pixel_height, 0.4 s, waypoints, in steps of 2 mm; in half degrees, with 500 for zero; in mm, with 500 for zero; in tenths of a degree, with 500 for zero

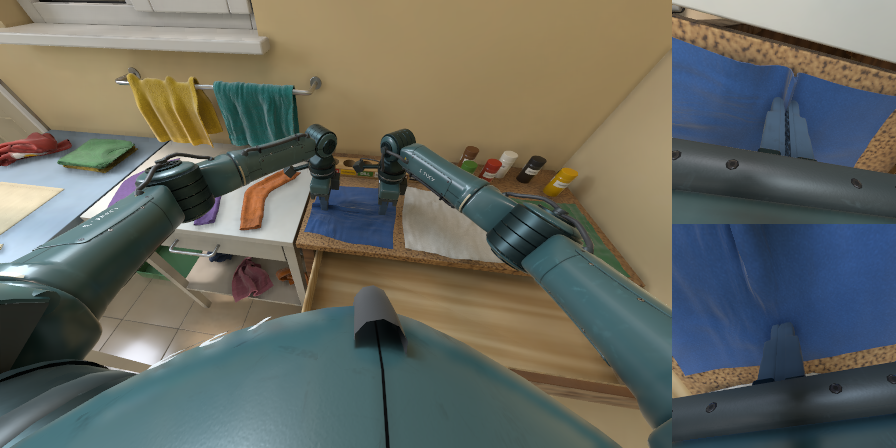R 137 478 457, -1 100 -1, 14 1 99, 0. L -34 478 479, 1 100 0, 14 -1 99, 2. Base. Camera 1271, 0 76 65, 100 0 0

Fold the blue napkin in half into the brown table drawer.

R382207402499500500501 L324205395500500500498 B500500500
